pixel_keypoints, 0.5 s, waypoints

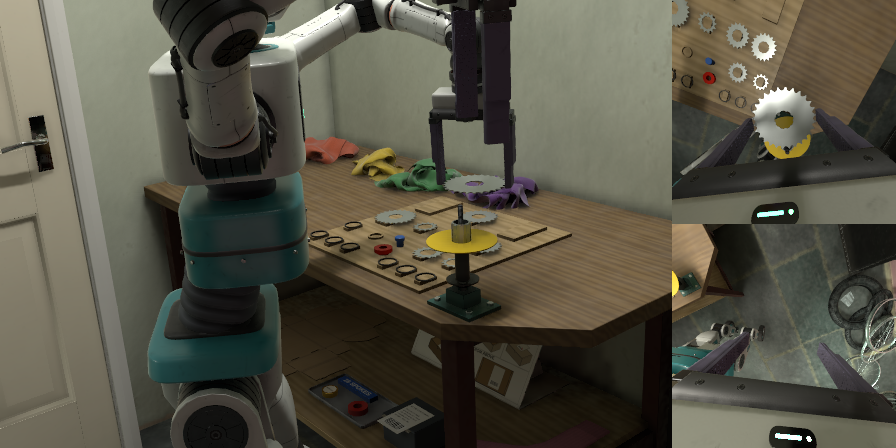R 155 -113 895, 8 95 32, 6 31 -95, 128. L 253 -83 1528, 11 91 40, 91 7 -41, 116. Base. Camera 650, -8 -94 -32

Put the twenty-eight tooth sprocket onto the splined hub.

R640169500 L619367460658468462589461461 B500500500
